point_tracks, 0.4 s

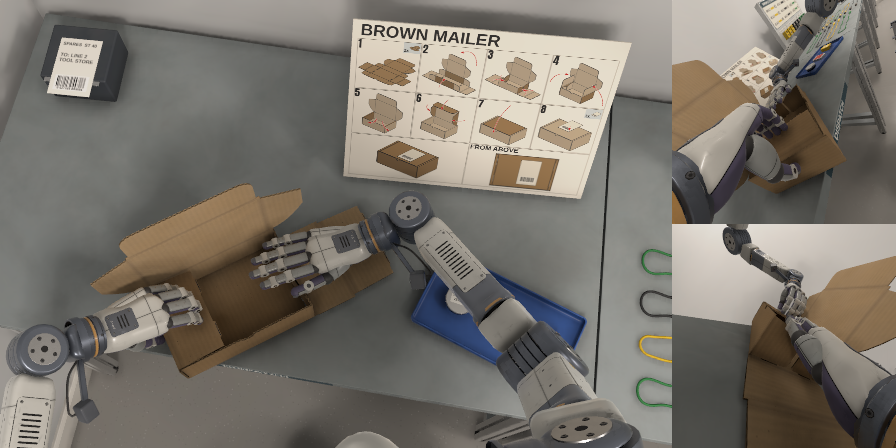R -58 102 1281, -57 52 64, -75 -2 -66, 29, tips 51 104 75, 26 144 97, 4 153 102, -18 145 98, -40 123 85. L -250 164 1184, 33 16 93, -83 52 20, 57, tips 15 -10 124, 21 -83 126, 4 -83 126, -12 -83 122, -27 -85 109. Camera 1245, -1 -33 -94
0: (341.4, 247.6, 1.205)
1: (311.9, 282.4, 1.297)
2: (289.4, 283.3, 1.265)
3: (0.051, 0.104, 0.075)
4: (0.026, 0.144, 0.097)
5: (0.004, 0.153, 0.102)
6: (-0.018, 0.145, 0.098)
7: (-0.040, 0.123, 0.085)
10: (131.4, 324.7, 1.073)
11: (156.6, 339.3, 1.192)
12: (195.2, 315.0, 1.176)
13: (0.015, -0.010, 0.124)
14: (0.021, -0.083, 0.126)
15: (0.004, -0.083, 0.126)
16: (-0.012, -0.083, 0.122)
17: (-0.027, -0.085, 0.109)

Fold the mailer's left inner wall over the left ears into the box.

0: (341.0, 248.9, 1.212)
1: (312.9, 283.9, 1.305)
2: (289.8, 284.8, 1.272)
3: (0.051, 0.104, 0.077)
4: (0.027, 0.143, 0.097)
7: (-0.042, 0.119, 0.089)
10: (136.0, 322.3, 1.080)
11: (159.0, 337.5, 1.198)
12: (193.3, 317.1, 1.188)
13: (0.015, -0.014, 0.124)
14: (0.021, -0.075, 0.125)
15: (0.004, -0.077, 0.126)
16: (-0.012, -0.076, 0.122)
17: (-0.027, -0.077, 0.109)
